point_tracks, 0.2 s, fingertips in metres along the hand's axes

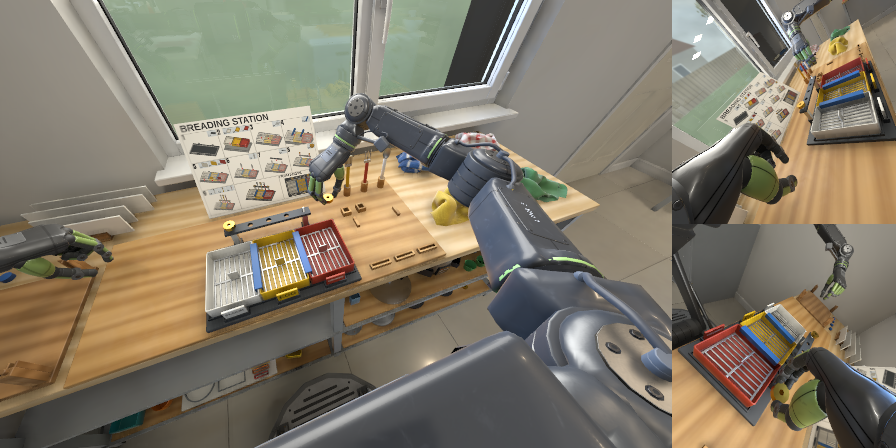R -21 -76 617, 0 67 75, -85 40 -36, 22, tips 15 28 124, 23 65 125, 6 65 125, -10 42 56, -22 42 51. L -476 81 446, 13 49 86, -55 76 -34, 9, tips 15 -30 125, 16 -64 125, 6 -43 74, -10 -40 66, -21 -39 60. Base. Camera 1369, 0 -66 -75
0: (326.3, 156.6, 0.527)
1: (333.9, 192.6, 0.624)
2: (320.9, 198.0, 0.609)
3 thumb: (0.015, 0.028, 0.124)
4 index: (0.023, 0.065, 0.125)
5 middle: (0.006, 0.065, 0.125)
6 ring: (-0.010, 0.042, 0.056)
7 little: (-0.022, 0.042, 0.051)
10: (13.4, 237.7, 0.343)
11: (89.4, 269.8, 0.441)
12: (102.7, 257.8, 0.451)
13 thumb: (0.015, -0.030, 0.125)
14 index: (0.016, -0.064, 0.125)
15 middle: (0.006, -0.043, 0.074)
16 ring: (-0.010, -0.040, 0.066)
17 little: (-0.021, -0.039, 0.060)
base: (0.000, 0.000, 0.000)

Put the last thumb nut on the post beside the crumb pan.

0: (305.3, 158.6, 0.523)
1: (313.6, 194.8, 0.619)
2: (305.6, 199.2, 0.608)
3 thumb: (0.016, 0.044, 0.119)
4 index: (0.023, 0.056, 0.123)
5 middle: (0.006, 0.057, 0.122)
6 ring: (-0.010, 0.042, 0.057)
7 little: (-0.021, 0.041, 0.052)
10: (13.2, 238.2, 0.343)
11: (89.3, 270.0, 0.441)
12: (102.5, 258.1, 0.451)
15 middle: (0.006, -0.044, 0.074)
